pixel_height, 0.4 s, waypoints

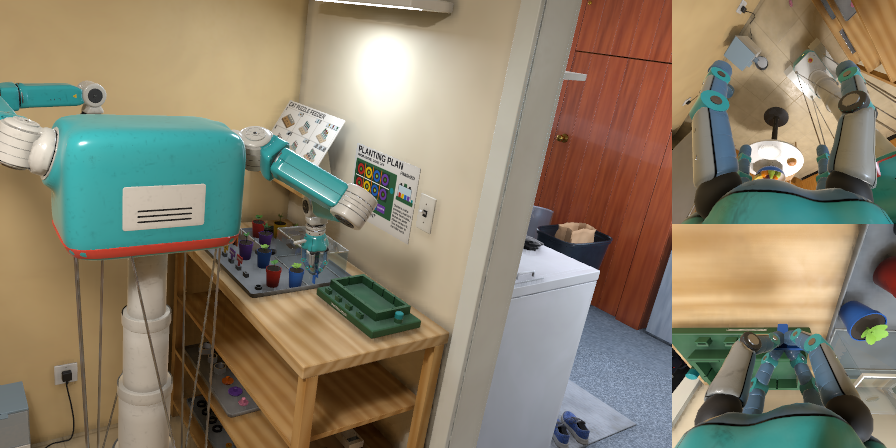R 23 749 1731, 8 100 4, 21 -6 98, 3, tips 0 -8 123, 8 0 124, 0 8 123, -8 0 123. L -672 506 1762, 0 100 0, 85 0 53, 126, tips 0 73 123, 73 0 123, 0 -73 123, -73 0 123. Base. Camera 872, 4 32 95, 99 -12 0

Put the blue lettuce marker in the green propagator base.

R341280113501499497497t500510494i482500489m500484490r517500490 L091165365 B500500500
